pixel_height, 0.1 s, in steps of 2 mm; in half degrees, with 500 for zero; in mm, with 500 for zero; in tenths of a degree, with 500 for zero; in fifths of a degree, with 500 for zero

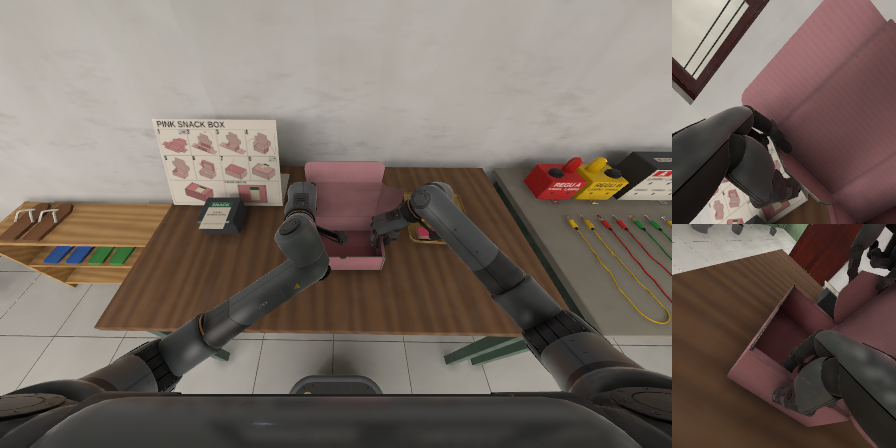R 139 592 398, -1 100 2, -100 -1 4, 0, tips 16 39 124, 25 59 123, 6 45 60, -14 43 56. L -79 454 439, -13 82 55, 1 56 -83, 19, tips 16 -22 123, 26 -71 125, 6 -44 74, -13 -40 66. Base. Head 0 52. Camera 1426, 0 78 63, 100 0 0

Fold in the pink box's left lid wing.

R379245408497500500500t502516494i499490497m500499503r500500500 L308202485499491500501t502501501i500500500m500500501r500500500 B500500500
